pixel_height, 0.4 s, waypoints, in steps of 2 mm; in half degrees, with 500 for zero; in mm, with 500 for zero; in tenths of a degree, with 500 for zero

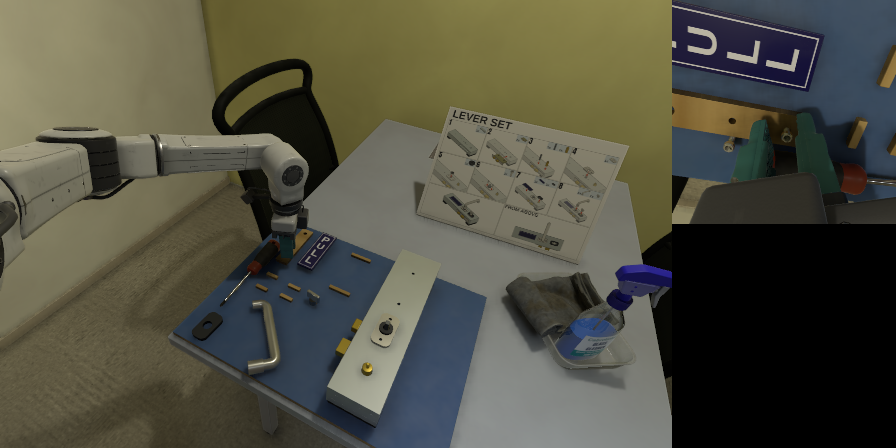R -76 616 625, 0 100 0, -8 0 -100, 21. Base. Camera 1415, 4 65 76, 100 -6 0

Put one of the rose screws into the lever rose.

R287251394500501500479 B500500500
